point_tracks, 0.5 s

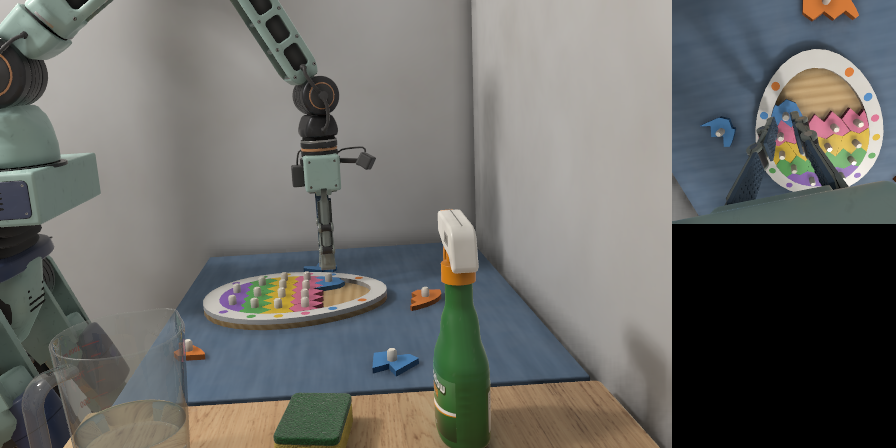R -16 56 1204, 7 98 21, 9 20 -98, 25. Base. Camera 373, -6 -98 -21
0: (321.2, 187.8, 1.179)
1: (324.9, 251.0, 1.226)
2: (326.9, 257.3, 1.182)
base: (0.000, 0.000, 0.000)

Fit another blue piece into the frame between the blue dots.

0: (317.2, 177.1, 1.268)
1: (324.3, 236.3, 1.315)
2: (318.8, 242.0, 1.272)
